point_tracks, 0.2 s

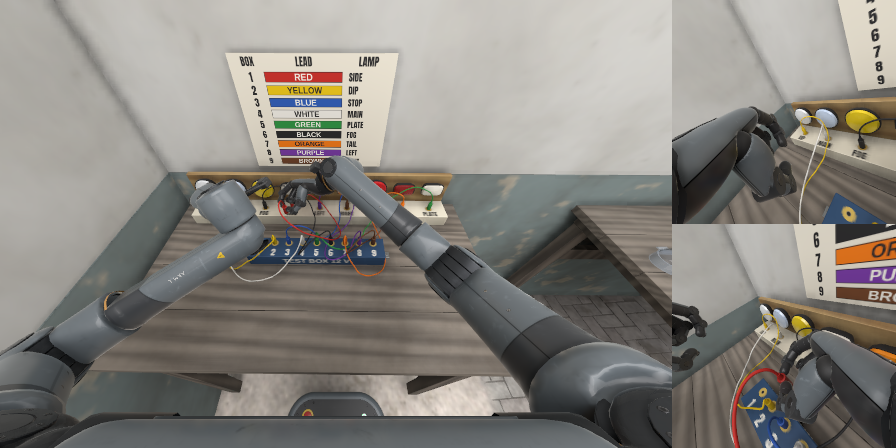R -153 -43 672, -59 79 13, -55 -52 66, 0, tips 15 35 107, 25 58 110, 6 45 63, -14 43 56. L -286 -34 583, -12 37 92, 80 58 -13, 10, tips 18 -27 108, 26 -65 109, 6 -44 75, -13 -40 67. Base. Head 0 49. Camera 631, 0 -66 -75
0: (307.1, 175.6, 0.657)
1: (285.1, 210.2, 0.666)
2: (282.5, 207.0, 0.679)
3: (0.015, 0.035, 0.107)
4: (0.025, 0.058, 0.110)
5: (0.006, 0.045, 0.063)
6: (-0.014, 0.043, 0.056)
10: (205.9, 185.5, 0.473)
11: (228.9, 213.3, 0.581)
12: (220.3, 206.6, 0.585)
13: (0.018, -0.027, 0.108)
14: (0.026, -0.065, 0.109)
15: (0.006, -0.044, 0.075)
16: (-0.013, -0.040, 0.067)
base: (0.000, 0.000, 0.000)
head: (0.000, 0.849)

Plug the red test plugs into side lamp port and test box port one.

0: (289.9, 179.2, 0.660)
1: (268.1, 213.5, 0.668)
2: (265.7, 210.3, 0.681)
3: (0.021, 0.057, 0.094)
4: (0.023, 0.038, 0.095)
5: (0.006, 0.045, 0.062)
10: (197.4, 185.2, 0.459)
11: (215.0, 218.1, 0.559)
12: (207.5, 209.6, 0.564)
14: (0.025, -0.065, 0.109)
head: (0.002, 0.850)
